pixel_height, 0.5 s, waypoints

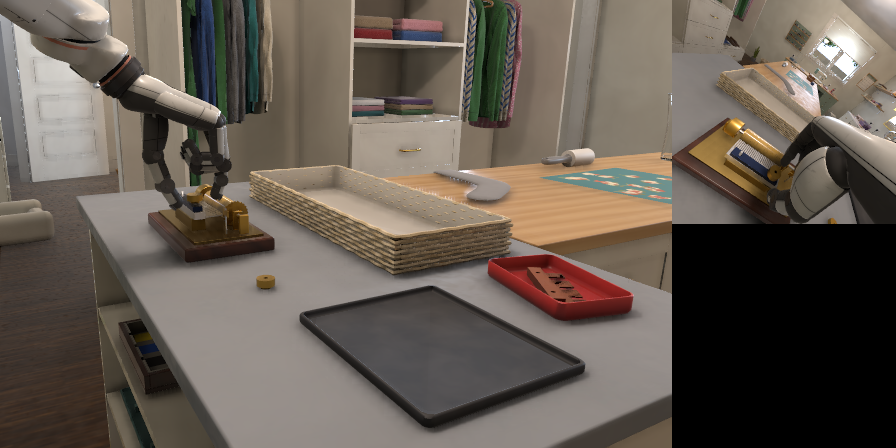R -218 196 900, 10 99 5, 86 -12 50, 25, tips 22 34 177, 21 99 178, 9 62 105, -14 57 94, -30 56 85. Camera 287, 0 26 97, 100 -2 0

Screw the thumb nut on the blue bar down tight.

R207188094500500500499t499501499i500498500m500500501r500500500l500500499
